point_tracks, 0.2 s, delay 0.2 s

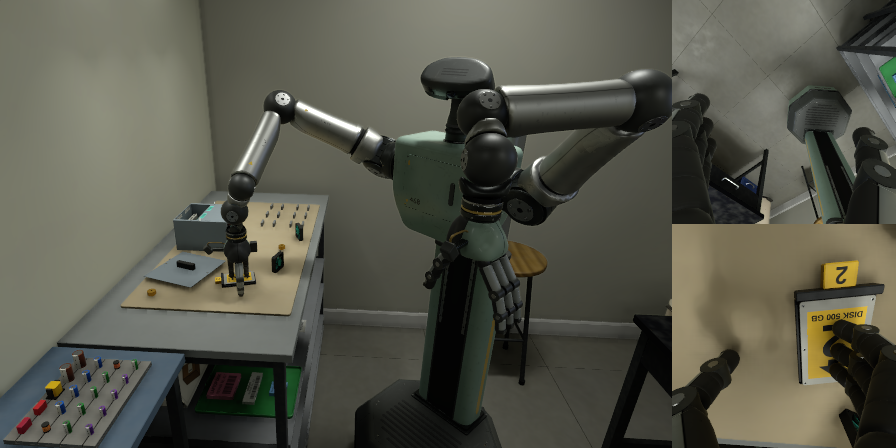R -294 175 1344, -3 90 43, -24 -42 87, 85, tips 0 -52 145, 23 52 146, 0 51 146, -23 52 146. L 216 123 726, -2 92 39, -66 -30 68, 126, tips 0 76 145, 23 -74 147, 0 -74 147, -23 -74 147. Base. Camera 718, 2 -92 -39
0: (236.2, 245.7, 1.293)
1: (239.7, 289.9, 1.298)
2: (237.9, 271.3, 1.390)
3: (0.000, -0.052, 0.145)
4: (0.023, 0.052, 0.146)
5: (0.000, 0.051, 0.146)
6: (-0.023, 0.052, 0.146)
10: (476.4, 230.8, 0.679)
11: (430.0, 280.2, 0.776)
12: (507.3, 317.2, 0.676)
13: (0.000, 0.076, 0.145)
14: (0.023, -0.074, 0.147)
15: (0.000, -0.074, 0.147)
16: (-0.023, -0.074, 0.147)
base: (0.000, 0.000, 0.000)

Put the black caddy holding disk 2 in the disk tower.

0: (221.5, 232.5, 1.316)
1: (224.0, 276.1, 1.317)
2: (224.8, 259.8, 1.410)
4: (0.023, 0.050, 0.146)
5: (0.000, 0.050, 0.147)
6: (-0.023, 0.049, 0.147)
10: (475.5, 229.5, 0.680)
11: (429.3, 279.0, 0.776)
12: (506.5, 315.8, 0.676)
